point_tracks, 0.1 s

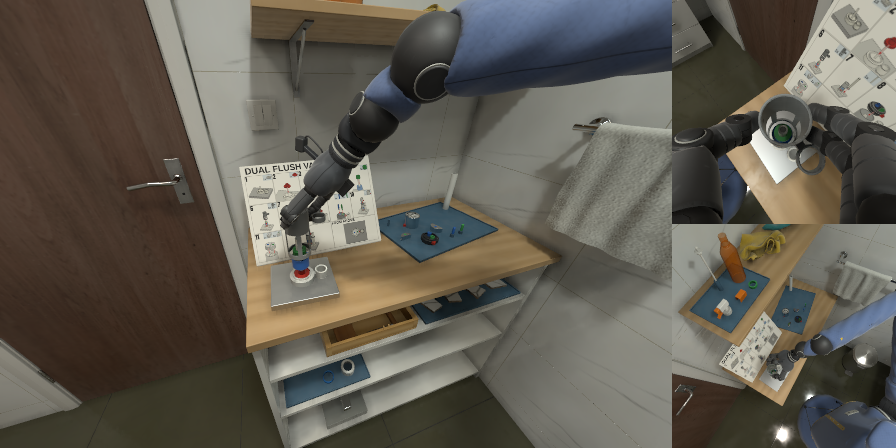R -88 -22 509, -56 54 63, 42 -47 78, 49, tips 0 -36 176, 15 35 178, -15 36 178. Base. Head 16 31. Camera 461, 0 -86 -51
0: (324.1, 177.7, 0.433)
1: (287.2, 220.2, 0.482)
2: (304.1, 206.9, 0.536)
3: (0.000, -0.036, 0.176)
4: (0.015, 0.035, 0.178)
5: (-0.015, 0.036, 0.178)
base: (0.000, 0.000, 0.000)
head: (0.275, 0.535)

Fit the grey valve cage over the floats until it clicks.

0: (324.6, 188.4, 0.444)
1: (290.4, 227.2, 0.499)
2: (303.3, 216.3, 0.541)
3: (0.000, -0.005, 0.165)
4: (0.015, 0.011, 0.171)
5: (-0.015, 0.011, 0.171)
